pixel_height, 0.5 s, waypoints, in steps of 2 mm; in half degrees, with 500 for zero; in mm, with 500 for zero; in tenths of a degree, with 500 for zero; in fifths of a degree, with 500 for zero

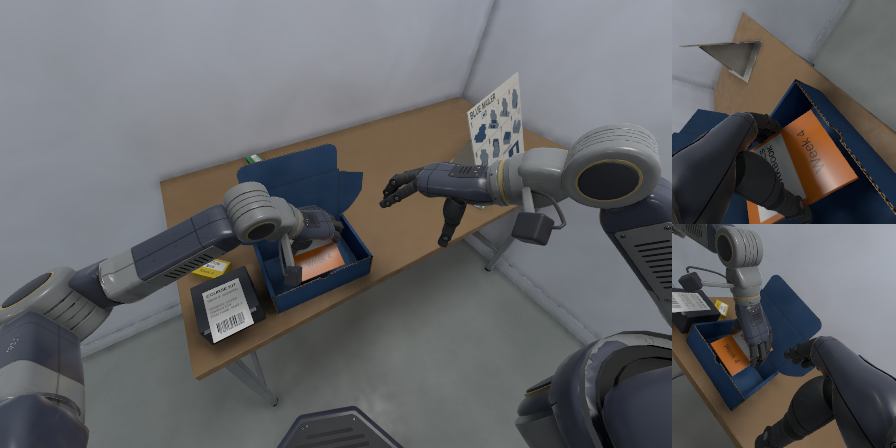R 134 326 304, -21 97 15, -78 -26 57, 96, tips 15 -12 123, 21 105 125, 4 106 125, -13 107 121, -28 105 102. L -56 474 363, -20 94 29, -90 -6 -44, 96, tips 15 7 125, 21 -109 122, 4 -109 123, -13 -108 121, -28 -103 103. Base. Head -8 48. Camera 1380, 0 74 67, 100 0 0

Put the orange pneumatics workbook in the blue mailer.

R413219527t500501501i500501500m500500500r500500500l500500500 L312256427482500491490t499478503i500509502m500502501r500509502 B500500500 E501500
